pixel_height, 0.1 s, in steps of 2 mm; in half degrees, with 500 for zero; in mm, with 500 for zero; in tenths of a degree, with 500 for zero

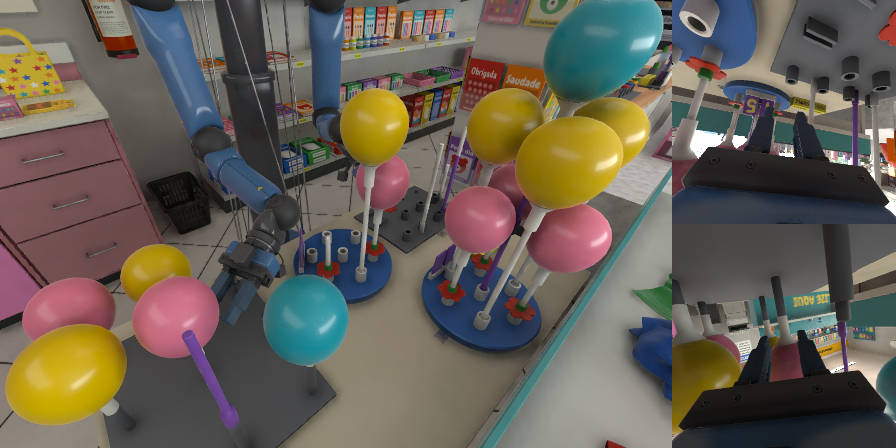R -193 441 318, -39 32 -86, 91 0 -41, 38. L 155 432 657, 60 64 -47, 62 1 79, 30. Base. Camera 1314, 1 62 79, 100 -1 0

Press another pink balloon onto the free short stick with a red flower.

R217318433501507499500 L407190443497486496500 B500500500
